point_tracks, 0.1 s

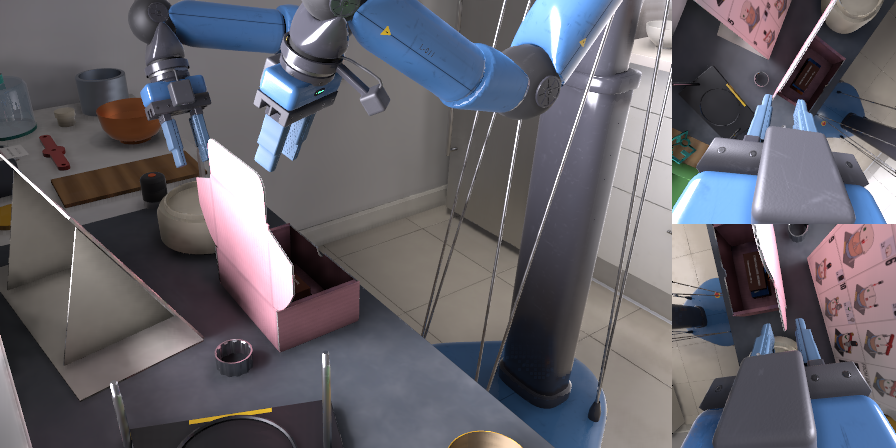R -231 -109 1035, 27 96 8, -84 27 -47, 33. L -72 -90 798, -32 69 65, 57 -40 71, 33. Base. Camera 1421, -1 -87 -48
0: (170.6, 82.8, 1.026)
1: (207.2, 151.8, 1.048)
2: (176.2, 159.1, 1.023)
10: (305.1, 69.6, 0.721)
11: (290.5, 144.4, 0.817)
12: (263.5, 158.2, 0.779)
base: (0.000, 0.000, 0.000)

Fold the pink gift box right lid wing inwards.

0: (170.5, 82.5, 1.026)
1: (207.0, 151.6, 1.048)
2: (176.0, 158.9, 1.023)
10: (284.5, 74.1, 0.727)
11: (279.2, 144.9, 0.829)
12: (245.9, 156.1, 0.797)
